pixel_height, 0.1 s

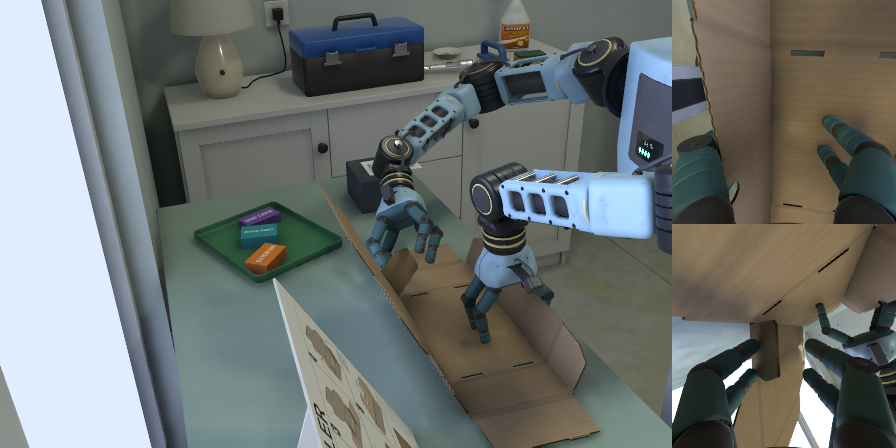R 84 593 1004, 4 42 -90, 87 -47 -18, 46, tips 19 -33 131, 19 29 131, -19 29 131, -19 -37 131. L 225 639 883, 10 99 3, -96 10 -26, 73, tips 19 47 131, 19 -42 131, -19 -42 131, -19 46 131. Base. Camera 661, -3 46 89, 100 6 0

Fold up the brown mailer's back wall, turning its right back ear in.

R411263078495513477501t500501500i500500500m500500500r500504500 L508323013501500496513t500505500i500490500m500491500r500505500 B500500500
